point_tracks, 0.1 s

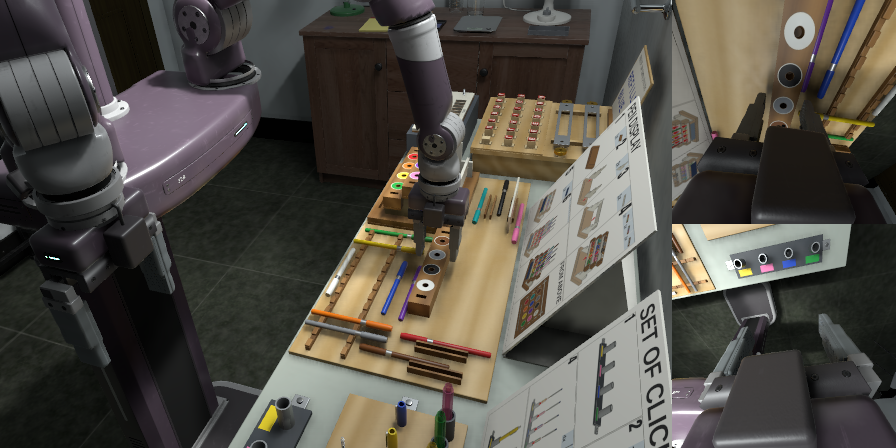R -206 90 546, 8 82 56, -35 55 -76, 94. L 182 46 992, 8 82 56, -93 -15 34, 50. Base. Camera 1459, -8 -82 -56
0: (87.7, 212.3, 0.479)
1: (161.4, 277.4, 0.590)
2: (87.6, 355.3, 0.503)
10: (438.0, 191.2, 0.925)
11: (416.9, 245.2, 1.004)
12: (455.7, 251.6, 0.980)
base: (0.000, 0.000, 0.000)

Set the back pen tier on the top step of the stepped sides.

0: (88.1, 212.3, 0.479)
1: (161.7, 277.5, 0.589)
2: (87.9, 355.4, 0.503)
10: (437.7, 197.7, 0.931)
11: (416.9, 250.4, 1.011)
12: (455.3, 257.0, 0.987)
